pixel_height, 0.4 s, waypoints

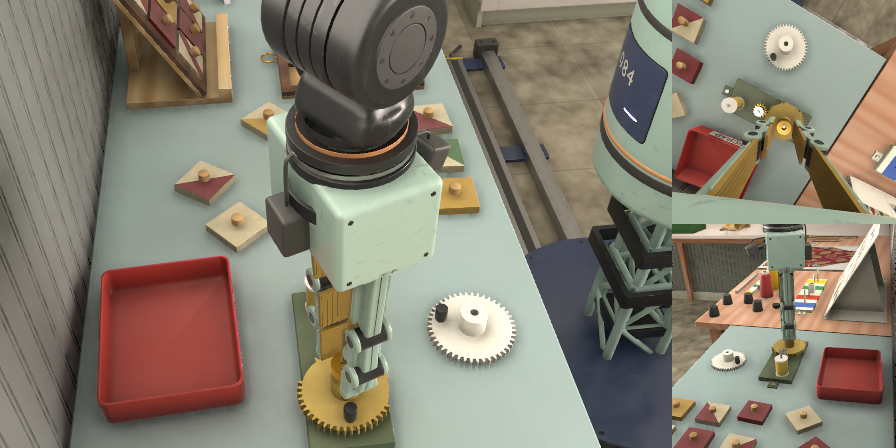R 13 594 433, 0 100 0, 45 0 -89, 35. Camera 673, 0 70 71, 100 -1 0

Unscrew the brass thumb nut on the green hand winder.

R345353079500576500500
